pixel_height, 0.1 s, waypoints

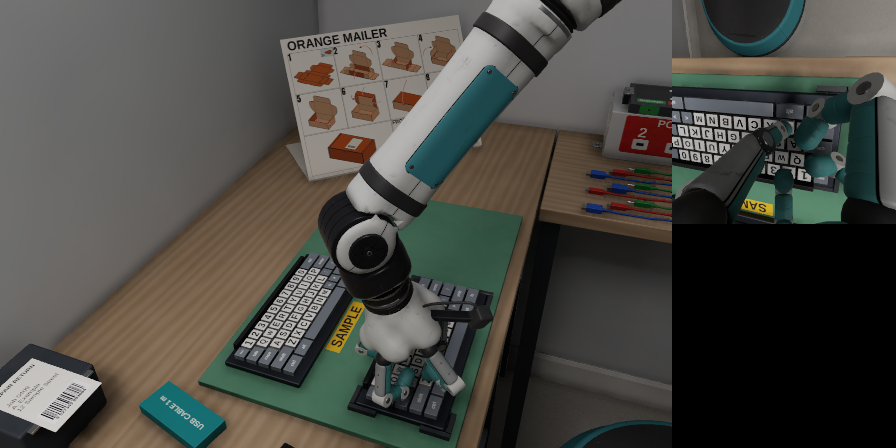R 93 581 525, 34 94 8, -91 35 -21, 20, tips 0 0 146, 26 -8 108, 16 22 108, -16 21 108, -26 -8 109. Camera 625, -2 55 83, 100 4 0

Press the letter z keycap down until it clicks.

R425369048500499501501t500499500i499500501m500500500r500500500l500500501
